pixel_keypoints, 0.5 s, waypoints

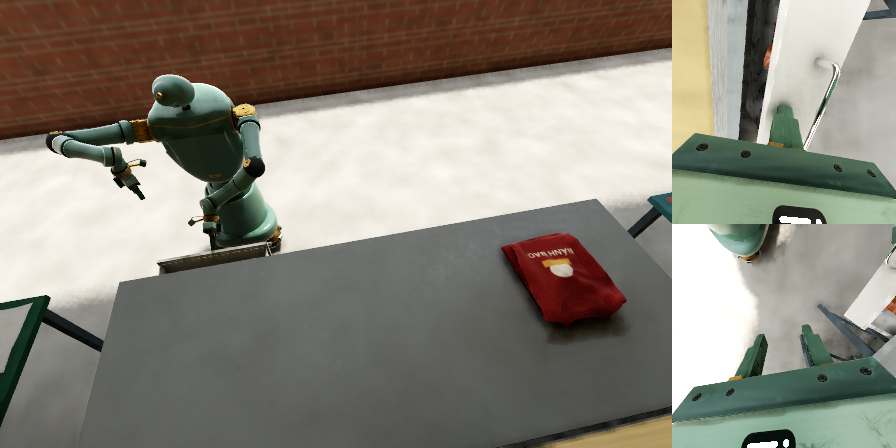R -866 -132 1436, 3 62 78, 74 51 -44, 49. L -550 116 1476, 14 98 -13, -6 14 99, 0. Base. Camera 1955, -4 -62 -78

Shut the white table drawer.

R288423500 L376509483379549482377549482 B500500500
